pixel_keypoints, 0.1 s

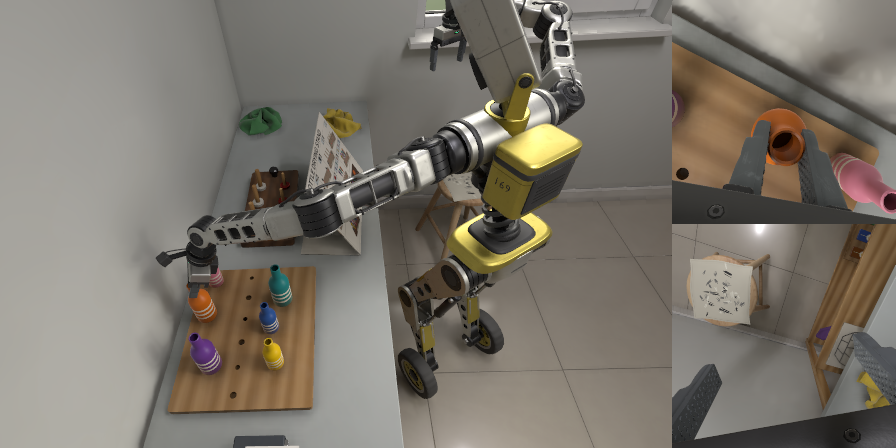R 382 -559 1385, 5 69 73, -86 40 -32, 110. L -371 168 1044, -35 72 60, -27 -69 67, 24. Base. Camera 1003, -5 -69 -73

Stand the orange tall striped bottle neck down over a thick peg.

R614204500623250499594265501 L364548499357590491358599506 B500500500
